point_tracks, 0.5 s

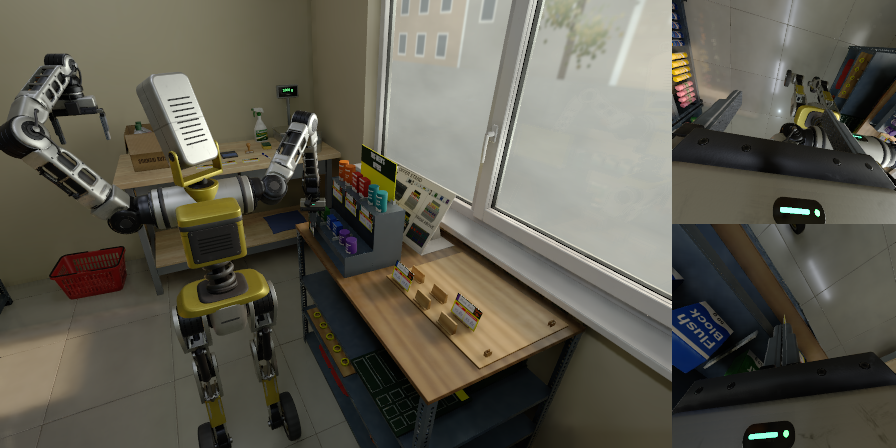R -104 1 1633, 0 91 41, -100 2 -4, 0. L -785 -270 1115, 0 88 48, 91 -20 37, 110. Base. Camera 874, 0 -88 -48
0: (311.7, 198.6, 1.584)
1: (314.6, 223.2, 1.633)
2: (310.2, 223.2, 1.633)
10: (71.0, 96.8, 1.058)
11: (108.3, 134.6, 1.139)
12: (59.9, 139.3, 1.091)
base: (0.000, 0.000, 0.000)

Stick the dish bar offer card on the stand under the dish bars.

0: (312.3, 198.4, 1.586)
1: (314.9, 223.0, 1.635)
2: (310.6, 222.8, 1.636)
10: (71.0, 96.8, 1.058)
11: (108.3, 134.6, 1.139)
12: (60.0, 139.3, 1.091)
